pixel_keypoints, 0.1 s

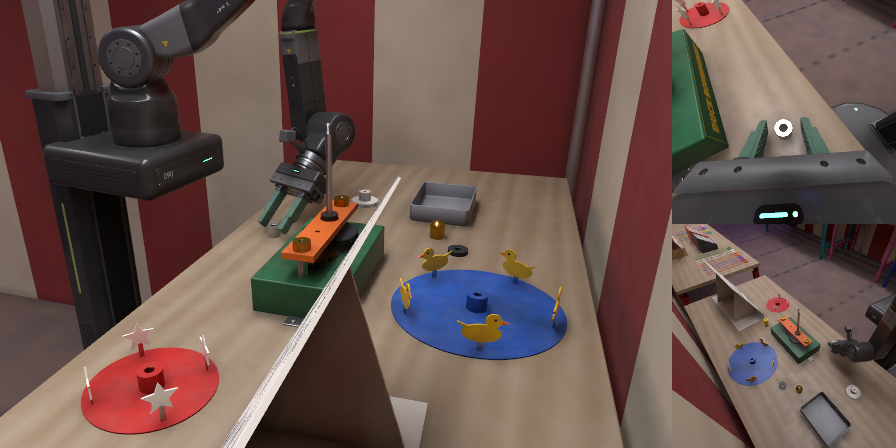R -118 -2 1074, -49 83 -26, -75 -25 62, 46. Base. Camera 426, -1 -93 -38

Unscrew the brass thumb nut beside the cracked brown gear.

R468402482448484484426473486
